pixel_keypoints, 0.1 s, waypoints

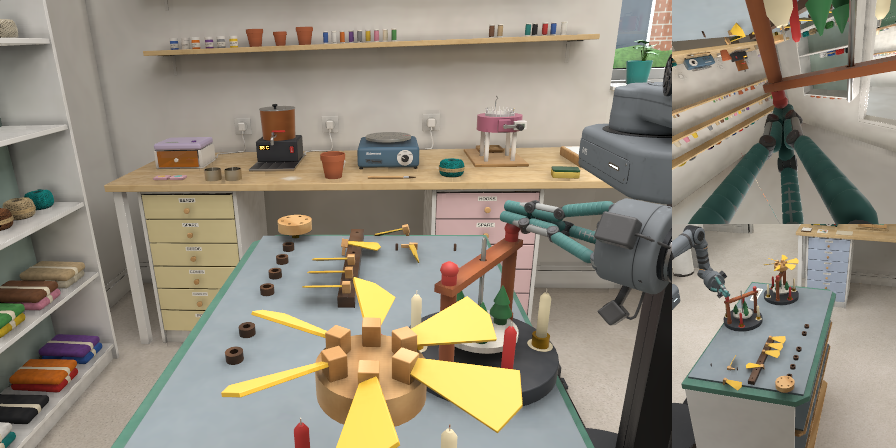R 248 -15 708, -62 -24 75, -66 67 -33, 2. Base. Camera 1256, -4 -94 -33

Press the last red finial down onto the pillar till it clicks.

R759523504678484503671496505 B500500500
